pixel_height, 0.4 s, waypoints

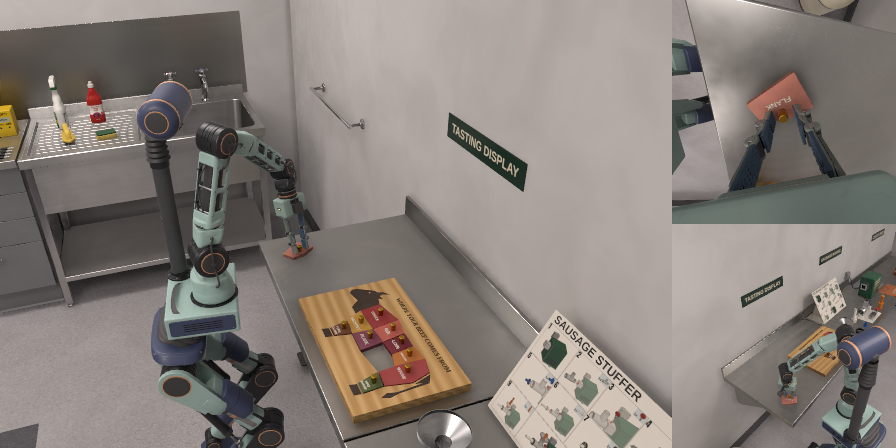R -153 1106 1749, 17 97 -18, 74 0 68, 34. Base. Camera 1142, -1 50 86, 100 2 0

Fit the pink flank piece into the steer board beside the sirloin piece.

R298244037500500500475 B500500500
